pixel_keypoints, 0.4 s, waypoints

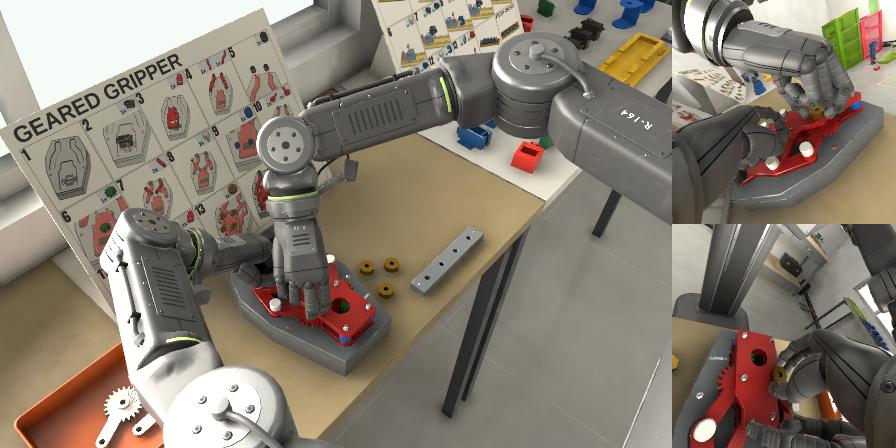R -29 95 775, -1 69 72, 20 71 -68, 19, tips 13 24 104, 20 55 105, 5 55 105, -8 34 55, -18 33 50. L -85 89 812, 34 69 64, -69 65 -33, 0, tips 27 -65 79, 24 -92 101, 4 -33 54, -8 -31 50, -19 -31 46. Base. Camera 701, 1 -69 -72

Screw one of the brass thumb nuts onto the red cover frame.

R475515501479599494474617510t502515495i498493497m500493497r500500497l501500498 L397508504430607502440592503t500500500i497510503m500500500r500500499l501500500 B500500500
